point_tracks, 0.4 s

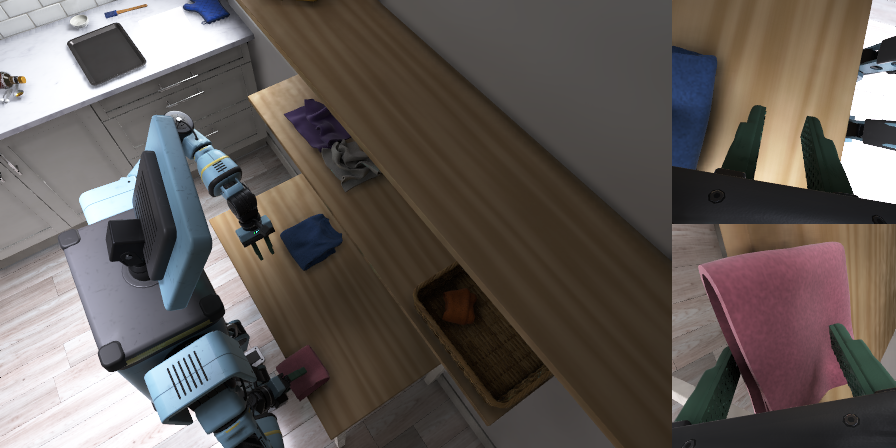R -123 487 1371, 65 -15 74, 45 -71 -54, 72. L -235 98 1452, 26 78 57, -85 47 -26, 31. Base. Camera 2236, -1 -50 -87
0: (266.8, 394.1, 1.282)
1: (290.2, 384.8, 1.395)
2: (301.9, 369.6, 1.346)
10: (251.6, 224.3, 1.384)
11: (258.1, 255.9, 1.446)
12: (271.5, 248.6, 1.459)
base: (0.000, 0.000, 0.000)

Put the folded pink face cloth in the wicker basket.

0: (266.4, 394.4, 1.279)
1: (290.3, 384.4, 1.391)
2: (301.1, 370.5, 1.346)
10: (251.6, 224.3, 1.384)
11: (258.0, 255.9, 1.446)
12: (271.4, 248.6, 1.459)
